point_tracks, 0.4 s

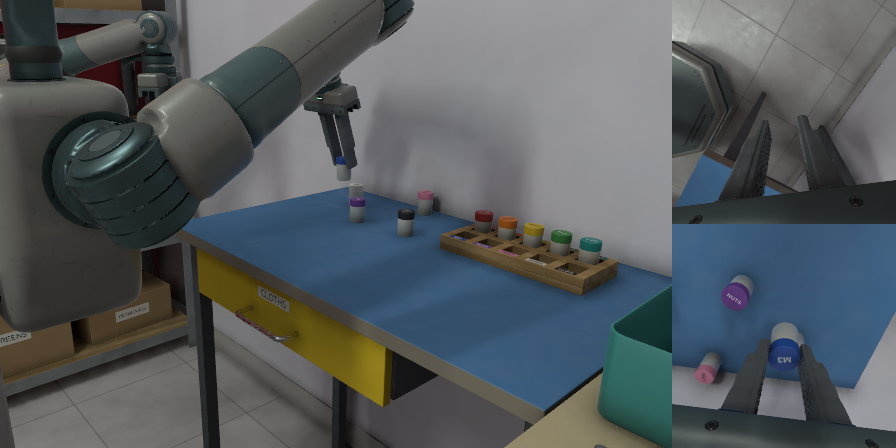R 18 -138 1286, 22 85 48, -66 -23 71, 32. L -389 -176 1356, -1 95 30, 16 -30 94, 30. Base. Camera 1155, 1 -95 -30
0: (330.9, 107.4, 1.228)
1: (351.7, 161.3, 1.268)
2: (335.5, 157.5, 1.305)
10: (160.8, 92.8, 1.320)
11: (169.6, 144.4, 1.380)
12: (160.2, 148.2, 1.333)
base: (0.000, 0.000, 0.000)

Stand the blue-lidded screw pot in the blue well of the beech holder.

0: (369.4, 112.6, 1.154)
1: (389.5, 169.7, 1.194)
2: (372.4, 165.8, 1.229)
10: (161.0, 92.7, 1.320)
11: (169.8, 144.4, 1.379)
12: (160.4, 148.2, 1.332)
